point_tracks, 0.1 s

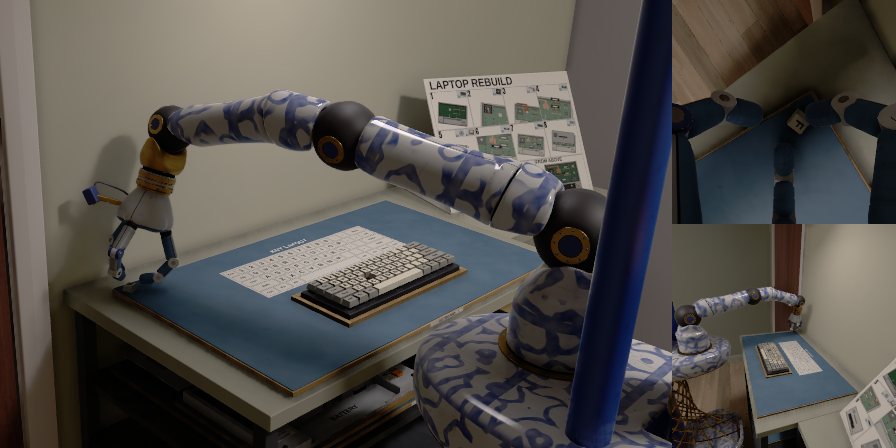R -336 88 1393, -30 95 7, 24 1 97, 37, tips 0 -27 132, 23 13 133, -23 13 133. Base. Camera 635, 6 -93 -36
0: (147.1, 206.6, 1.385)
1: (117.1, 278.8, 1.365)
2: (134.0, 276.9, 1.421)
3: (0.000, -0.027, 0.132)
4: (0.023, 0.013, 0.133)
5: (-0.023, 0.013, 0.133)
base: (0.000, 0.000, 0.000)

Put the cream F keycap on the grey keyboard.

0: (147.6, 208.1, 1.387)
1: (117.3, 280.1, 1.367)
2: (134.1, 278.1, 1.422)
3: (0.000, -0.027, 0.133)
4: (0.022, 0.013, 0.133)
